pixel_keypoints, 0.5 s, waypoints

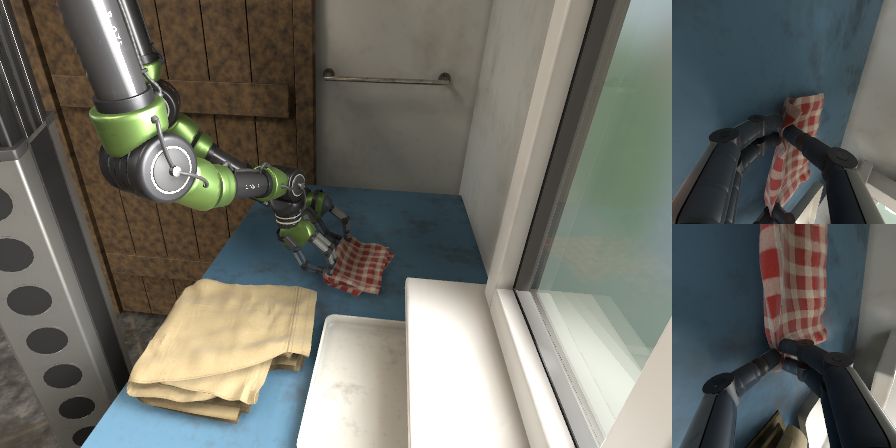R -18 107 976, 65 73 20, 71 -50 -49, 0, tips 0 -11 143, 12 3 145, -12 3 145. L 22 37 1104, 65 73 20, 71 -50 -49, 0, tips 0 6 145, 12 -9 146, -12 -9 146. Base. Camera 597, 2 -88 -48

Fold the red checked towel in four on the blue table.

R453514505485570505491564505t500512494i500492496m500490496 L474472505506518504500523504t500486493i500511495m500511495 B500500500
